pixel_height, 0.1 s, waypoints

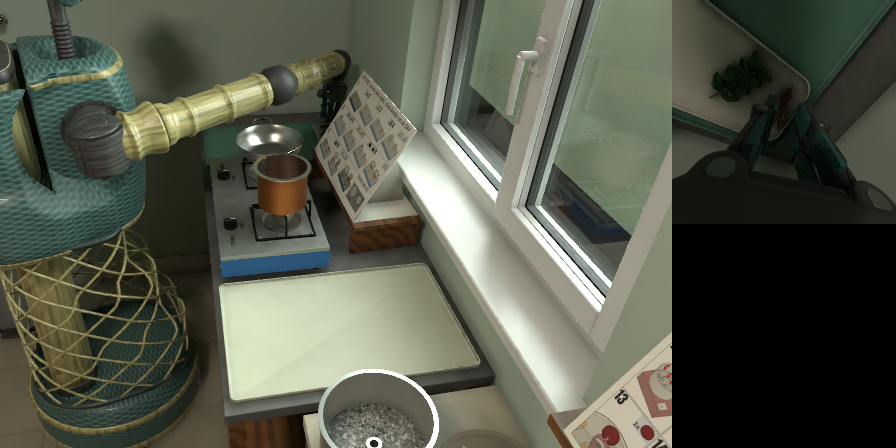R 24 942 2086, -11 98 19, -51 -22 83, 24. Base. Camera 1006, 3 57 82, 100 -5 0

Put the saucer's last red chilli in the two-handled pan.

R327117052500501500501 B500500500
